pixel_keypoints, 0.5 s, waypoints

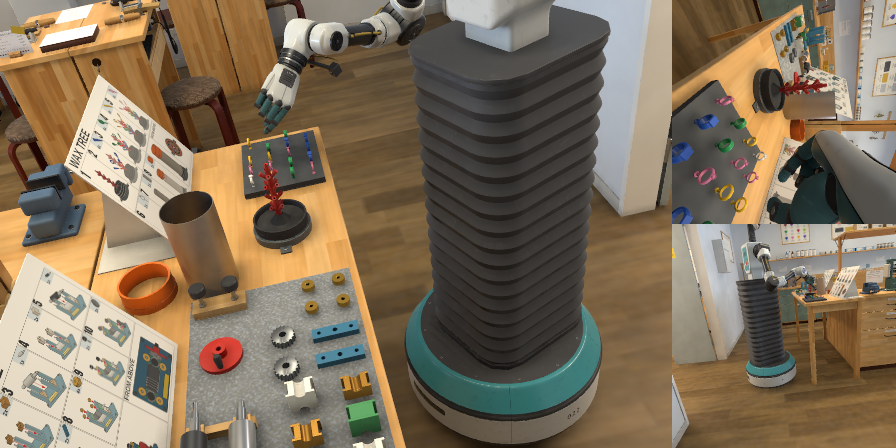R -159 -228 1474, -52 71 48, 4 58 -82, 10, tips 16 29 124, 16 63 125, 6 44 74, -10 40 66, -21 39 59. Base. Camera 1657, -16 -78 -60

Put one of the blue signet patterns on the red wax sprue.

R481301560450350551451361548t500498500i500504500m500500500r500500500l500500500 B500500500
